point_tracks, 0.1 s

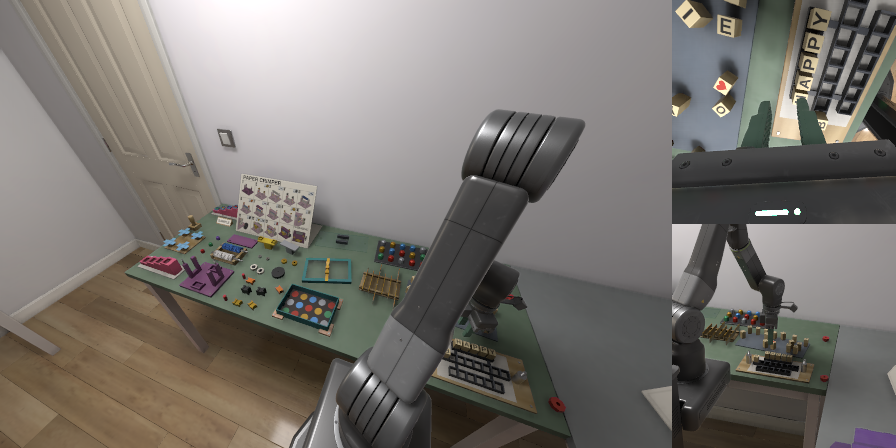R 390 313 678, 0 80 60, -7 60 -80, 27. Base. Camera 751, 0 -80 -60
0: (479.3, 303.1, 0.606)
1: (460.8, 319.0, 0.697)
2: (466.9, 334.0, 0.659)
base: (0.000, 0.000, 0.000)

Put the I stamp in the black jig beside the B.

0: (485.8, 294.8, 0.627)
1: (465.9, 311.4, 0.718)
2: (474.6, 325.4, 0.680)
